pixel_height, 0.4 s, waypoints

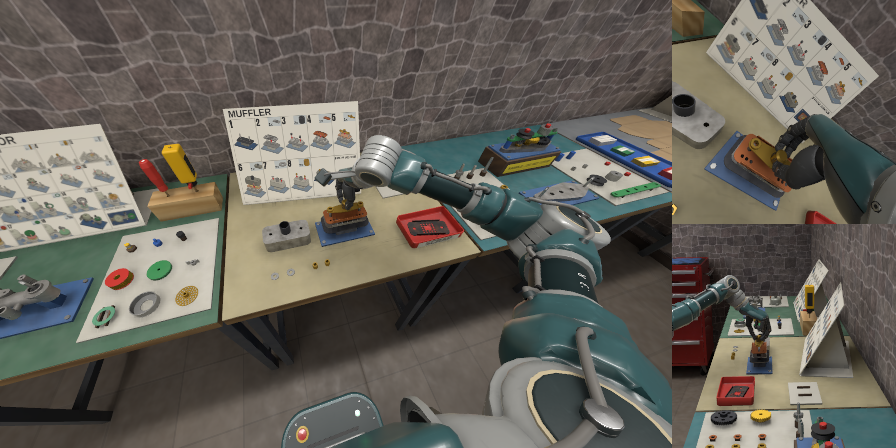R 27 428 454, -1 100 2, -31 -2 95, 13, tips 16 33 124, 24 62 125, 6 60 125, -10 43 56, -22 41 51. Base. Head -16 49. Camera 547, 0 75 66, 100 0 0

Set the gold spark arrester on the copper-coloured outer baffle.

R345206101500500500487t500511497i499495499m500495498r500500500l500500500 B500500500 E500500
